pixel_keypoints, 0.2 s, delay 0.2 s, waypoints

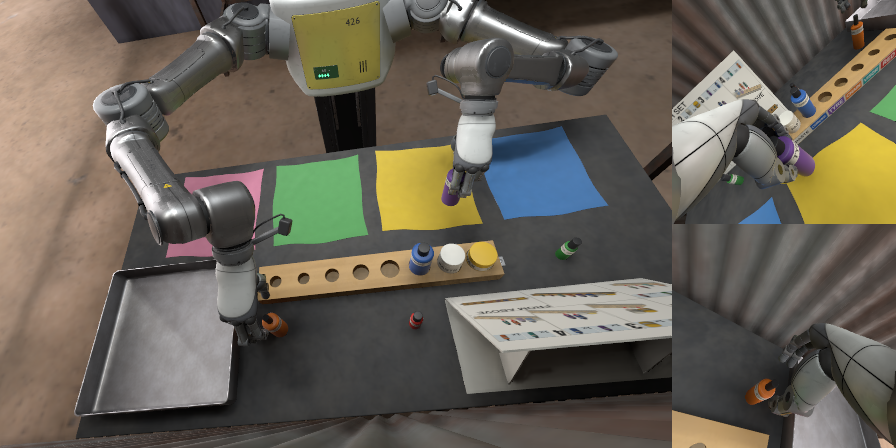R -140 171 631, 12 49 86, -9 87 -48, 56, tips 13 15 134, 25 87 136, 7 87 136, -11 43 71. L 263 -94 716, 12 49 86, 10 -87 48, 33, tips 14 -24 134, 26 -74 136, 7 -73 135, -11 -46 60. Base. Camera 759, -12 -49 -86

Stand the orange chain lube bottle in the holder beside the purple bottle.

R411616579434615563428666571t500503500i500499500m500498500r500500500 L584401492579445488578466498t503482496i498510498m500508498r500501501 B500501500
